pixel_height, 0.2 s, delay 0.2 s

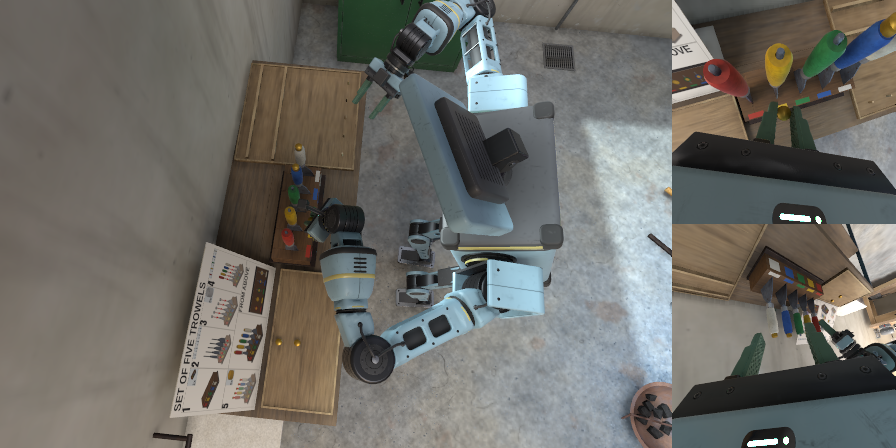R 103 974 663, -56 65 -52, 68 0 -74, 56. L -45 1059 354, -41 87 28, 56 0 83, 19. Base. Camera 1282, 2 95 31, 100 -2 0

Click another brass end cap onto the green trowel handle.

R364106308 L307198273500467500481 B500500500
